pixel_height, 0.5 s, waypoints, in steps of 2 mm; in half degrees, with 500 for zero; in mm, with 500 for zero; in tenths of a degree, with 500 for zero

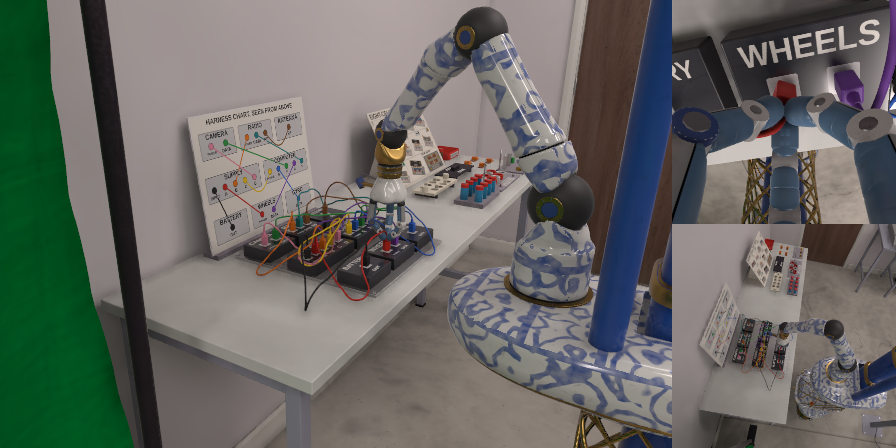R 127 493 1270, 0 100 0, 96 0 29, 1, tips 0 -9 146, 7 5 145, -7 5 145. Base. Camera 1375, 0 34 94, 100 0 0

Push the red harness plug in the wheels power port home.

R386236438500500500499t500503497i495496496m505496496 B500500500
